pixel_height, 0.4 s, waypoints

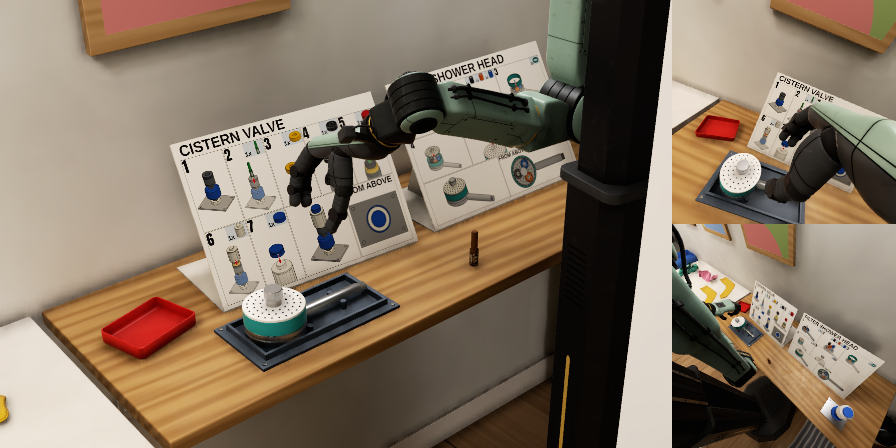R -57 687 1367, -30 95 -7, -54 -11 84, 69, tips 19 12 148, 31 100 150, 8 100 150, -13 48 79. Base. Camera 908, -2 46 89, 100 4 0

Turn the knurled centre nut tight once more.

R322203228500493504499t500501500i500500500m500500500r500500500 B500500500
